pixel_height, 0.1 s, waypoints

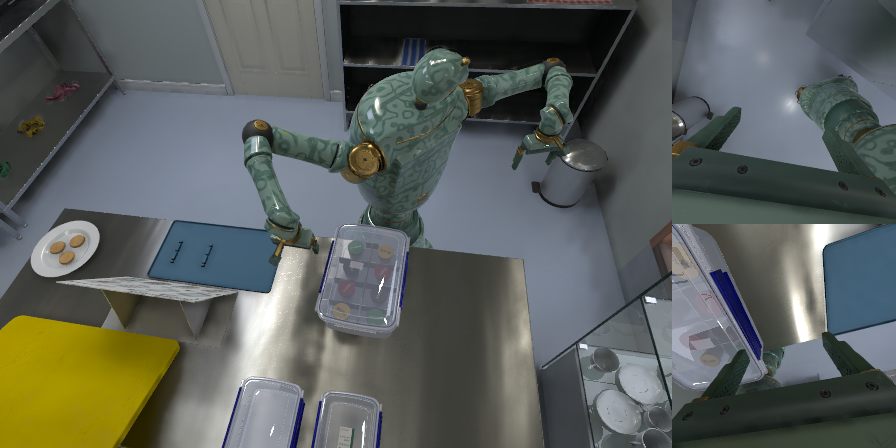R -178 996 616, 6 97 23, -98 0 22, 98. L 611 1026 942, -1 100 0, -99 -1 -14, 110. Base. Camera 1204, -5 82 57, 100 7 0

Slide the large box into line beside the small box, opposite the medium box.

R298246208500500500500 L531163178500500500500 B539538500
